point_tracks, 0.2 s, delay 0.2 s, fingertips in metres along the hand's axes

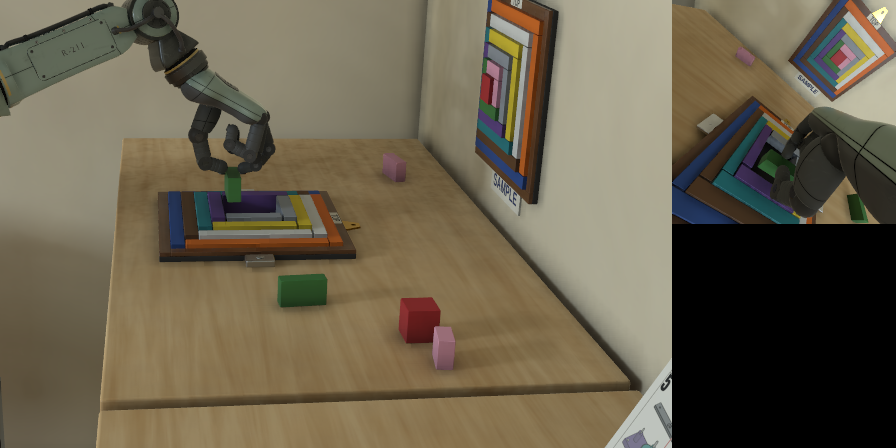R -150 -72 1616, -4 96 27, 99 0 15, 6, tips 22 37 129, 24 70 131, 8 54 75, -13 51 67. Base. Camera 542, 5 -94 -33
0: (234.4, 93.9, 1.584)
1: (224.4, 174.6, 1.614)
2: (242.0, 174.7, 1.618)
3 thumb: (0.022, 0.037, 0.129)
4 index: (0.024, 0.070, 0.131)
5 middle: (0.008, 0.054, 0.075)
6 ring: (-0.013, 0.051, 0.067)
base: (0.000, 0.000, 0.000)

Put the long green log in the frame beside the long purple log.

0: (234.6, 102.2, 1.585)
1: (225.5, 182.0, 1.618)
2: (239.0, 182.2, 1.622)
3 thumb: (0.023, 0.045, 0.126)
4 index: (0.025, 0.064, 0.127)
5 middle: (0.008, 0.054, 0.076)
6 ring: (-0.013, 0.051, 0.068)
